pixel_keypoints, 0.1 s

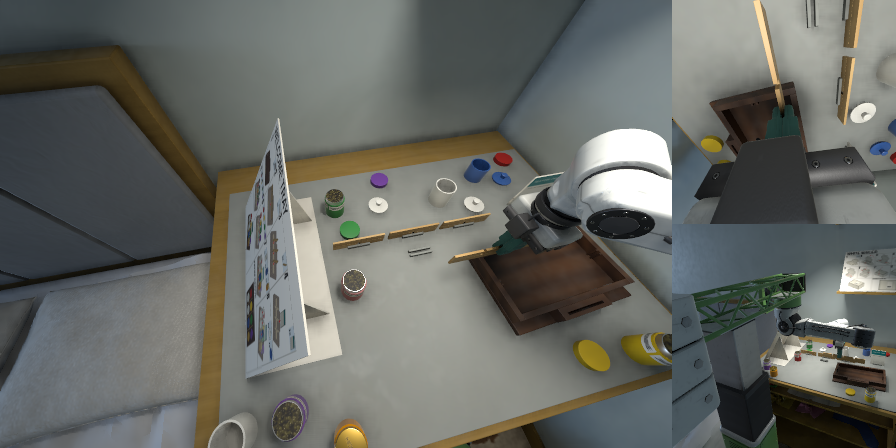R 354 48 473, 0 53 85, -22 -83 52, 4. Base. Head -12 58. Camera 541, 0 -53 -85

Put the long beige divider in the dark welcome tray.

R752489464699542475693531469 B500500500
